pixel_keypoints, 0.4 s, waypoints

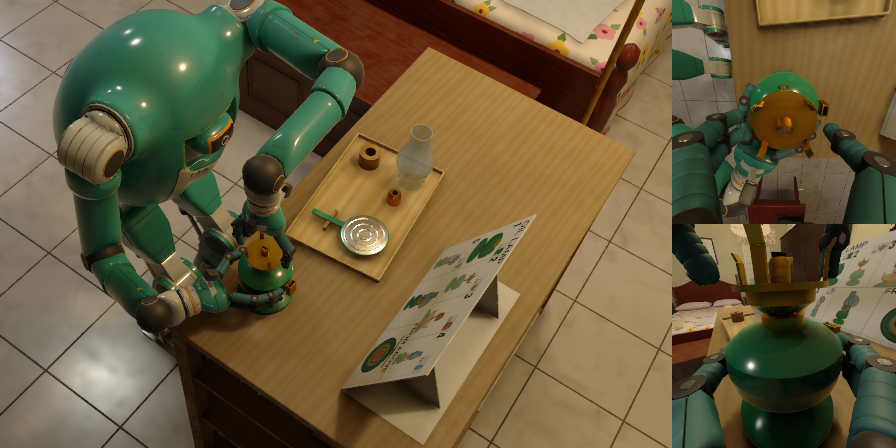R -153 101 1646, 86 -32 38, 49 73 -48, 108, tips 0 -63 146, 12 62 147, -12 61 147. L -141 49 1578, -6 58 82, 81 51 -30, 88, tips 0 53 145, 12 -52 147, -12 -52 147. Base. Camera 2282, 7 -58 -81

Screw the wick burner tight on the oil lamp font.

R372602500414541498438603502t500521502i500480502m500482502 L428486505451561504406518505t500500500i500500499m500500500 B500500500
